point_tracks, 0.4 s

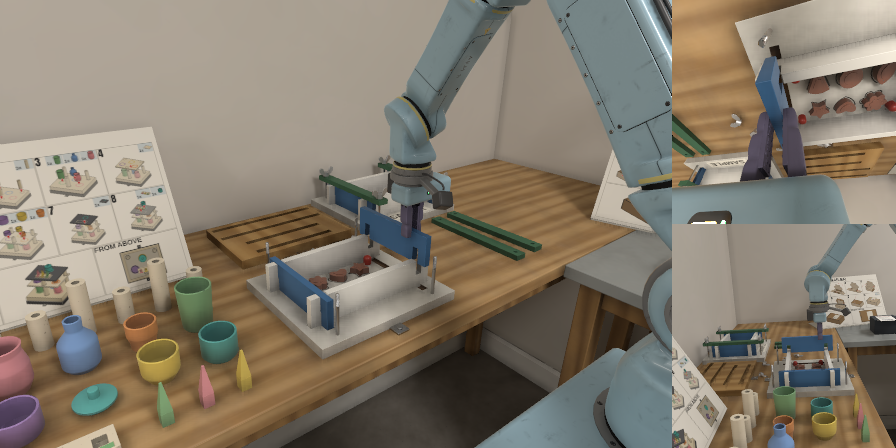R 127 9 830, 1 92 40, -81 24 -53, 11. Camera 1251, -1 -92 -39
0: (411.3, 161.5, 0.782)
1: (414.2, 226.1, 0.838)
2: (401.2, 230.5, 0.822)

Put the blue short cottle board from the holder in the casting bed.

0: (410.2, 174.4, 0.790)
1: (410.8, 238.2, 0.843)
2: (402.5, 241.2, 0.832)
